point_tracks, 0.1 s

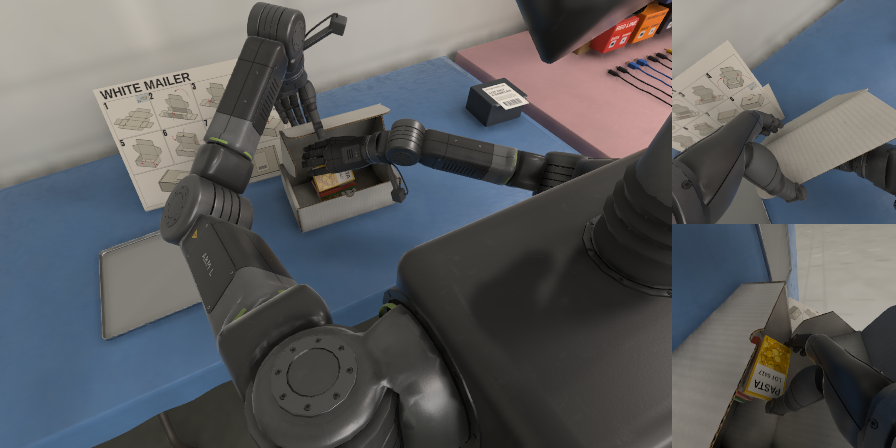R -4 -143 895, -21 -10 97, -96 19 -19, 93, tips 14 4 126, 26 109 122, 4 114 121, -13 114 117, -29 112 97. L -47 -199 760, 31 77 56, 30 47 -83, 96, tips 16 9 123, 21 -105 124, 4 -105 126, -13 -106 121, -28 -103 103. Base. Camera 1454, -6 -63 -77
0: (345.3, 160.3, 0.778)
1: (355.7, 159.9, 0.906)
2: (310.6, 167.3, 0.884)
3: (0.014, 0.004, 0.126)
4: (0.026, 0.109, 0.122)
5: (0.004, 0.114, 0.121)
6: (-0.013, 0.114, 0.117)
7: (-0.029, 0.112, 0.097)
10: (289.8, 67.1, 0.693)
11: (319.5, 133.7, 0.712)
12: (305.2, 119.0, 0.807)
13: (0.016, 0.009, 0.123)
14: (0.021, -0.105, 0.124)
15: (0.004, -0.105, 0.126)
16: (-0.013, -0.106, 0.121)
17: (-0.028, -0.103, 0.103)
base: (0.000, 0.000, 0.000)

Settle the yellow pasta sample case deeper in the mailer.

0: (345.5, 163.6, 0.788)
1: (352.5, 161.8, 0.913)
2: (313.8, 168.1, 0.894)
3: (0.014, 0.012, 0.127)
4: (0.026, 0.102, 0.124)
6: (-0.013, 0.115, 0.117)
10: (289.9, 67.0, 0.693)
11: (319.6, 133.7, 0.712)
12: (305.2, 119.1, 0.808)
13: (0.016, 0.007, 0.123)
14: (0.021, -0.105, 0.125)
16: (-0.012, -0.106, 0.121)
